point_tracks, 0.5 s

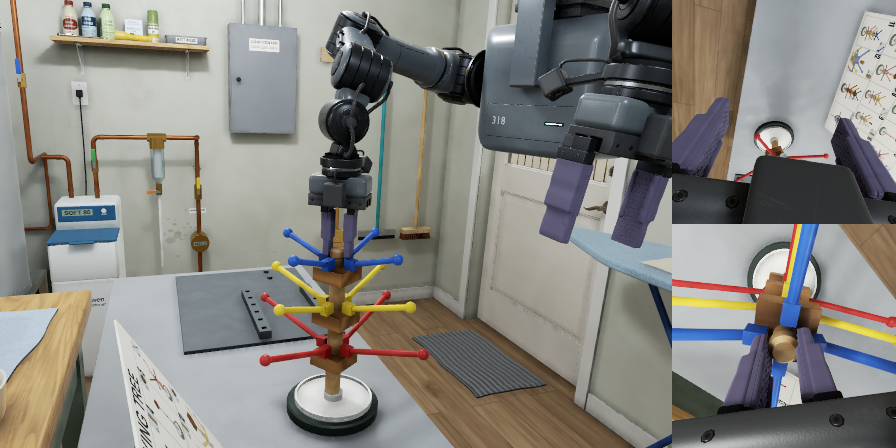R 4 39 847, -4 97 25, 96 10 -26, 25. L 252 6 492, -19 95 25, -90 -6 -44, 94. Base. Camera 550, 4 -97 -24
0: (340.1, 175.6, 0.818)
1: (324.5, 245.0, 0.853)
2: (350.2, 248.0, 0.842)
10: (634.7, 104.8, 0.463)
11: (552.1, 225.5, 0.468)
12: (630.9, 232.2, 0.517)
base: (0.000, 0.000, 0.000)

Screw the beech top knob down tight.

0: (341.2, 172.3, 0.816)
1: (318.3, 241.0, 0.855)
2: (358.4, 245.9, 0.837)
10: (634.7, 105.0, 0.463)
11: (552.1, 225.6, 0.468)
12: (630.9, 232.2, 0.518)
